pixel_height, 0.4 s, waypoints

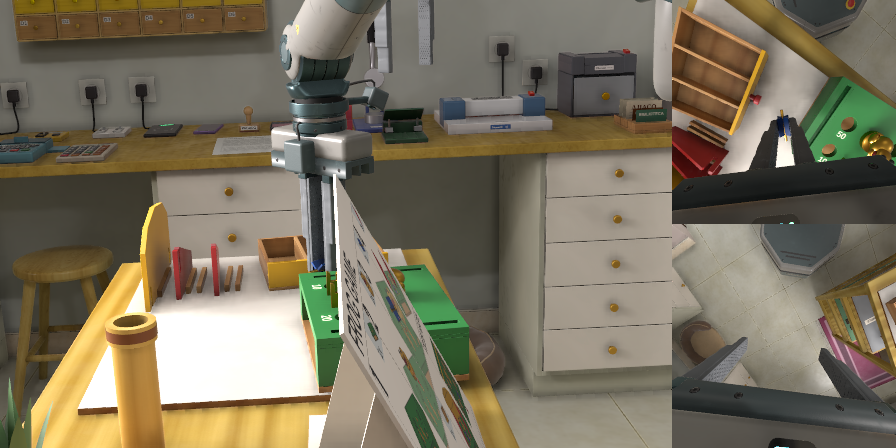R 118 157 1680, 0 100 0, -58 0 -82, 128. L -26 343 1098, 0 100 0, 70 0 -71, 20. Base. Camera 406, -1 26 97, 100 4 0

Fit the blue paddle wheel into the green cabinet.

R405061249500500500500 L326219132500458499496 B500500500
